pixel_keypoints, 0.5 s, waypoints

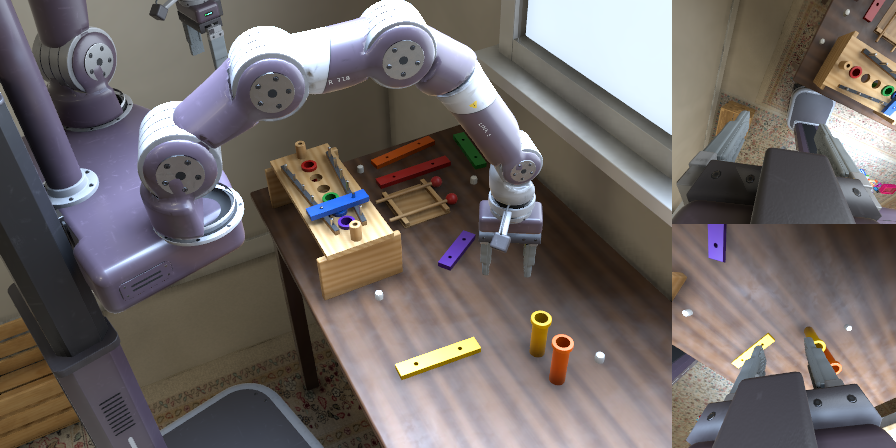R 284 69 1197, 10 75 66, 98 4 -19, 56. L -262 -345 1481, 10 75 65, 60 48 -65, 94. Base. Camera 1743, -10 -75 -65

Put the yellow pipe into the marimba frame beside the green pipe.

R714534474683613474732615475 L360166500 B500500500
